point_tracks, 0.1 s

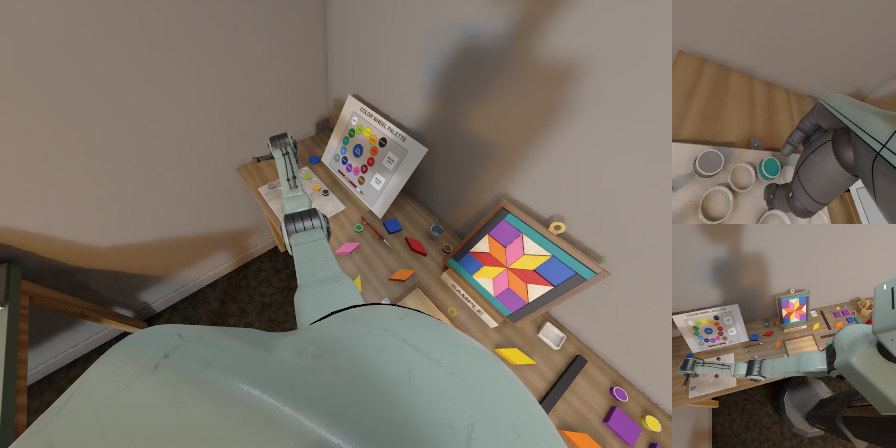R -203 -216 1010, 0 57 82, -10 -82 56, 26, tips 19 25 148, 20 87 150, 8 53 81, -14 50 72. Base. Camera 765, 0 -57 -82
0: (282.0, 148.7, 0.911)
1: (287.0, 175.9, 0.997)
2: (287.1, 168.3, 1.023)
3: (0.019, 0.025, 0.148)
4: (0.020, 0.087, 0.150)
5: (0.008, 0.053, 0.081)
6: (-0.014, 0.050, 0.072)
base: (0.000, 0.000, 0.000)

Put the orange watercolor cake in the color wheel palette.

0: (282.7, 149.2, 0.893)
1: (287.8, 177.0, 0.978)
2: (287.9, 169.0, 1.005)
3: (0.019, 0.024, 0.148)
4: (0.019, 0.088, 0.150)
5: (0.008, 0.053, 0.088)
6: (-0.014, 0.049, 0.078)
